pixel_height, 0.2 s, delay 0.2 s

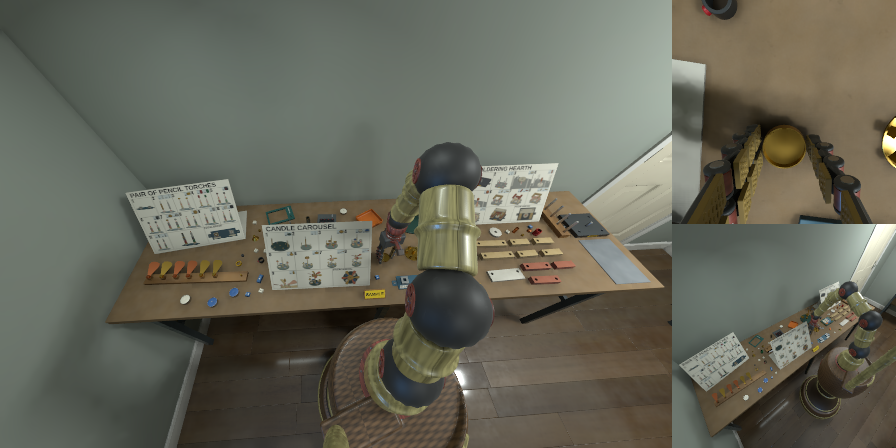R 229 910 513, -1 100 -1, 97 1 25, 46. Base. Camera 938, 0 79 61, 100 0 0

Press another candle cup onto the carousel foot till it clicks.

R384255028501500500485 B500500500
